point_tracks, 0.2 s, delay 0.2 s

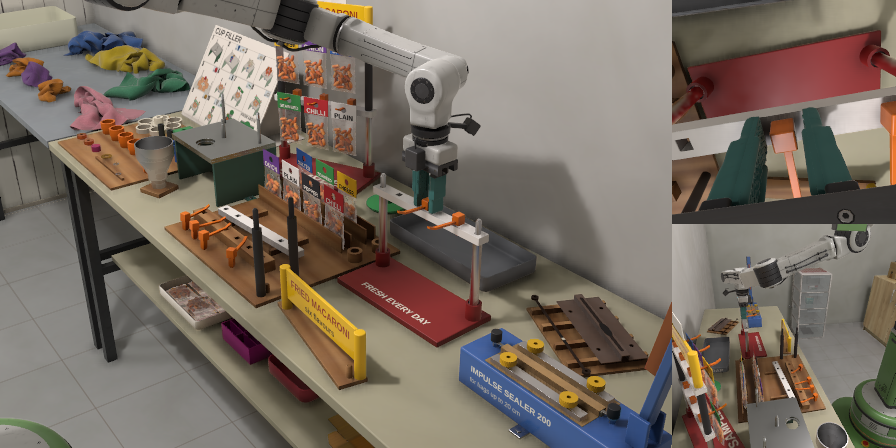R 170 -41 1559, 2 89 46, 61 35 -71, 30. Base. Camera 882, -2 -89 -46
0: (429.2, 140.1, 1.504)
1: (418.2, 196.4, 1.577)
2: (436.8, 205.4, 1.542)
base: (0.000, 0.000, 0.000)

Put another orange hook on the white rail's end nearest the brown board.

0: (427.3, 125.2, 1.493)
1: (416.4, 182.6, 1.566)
2: (435.2, 191.3, 1.531)
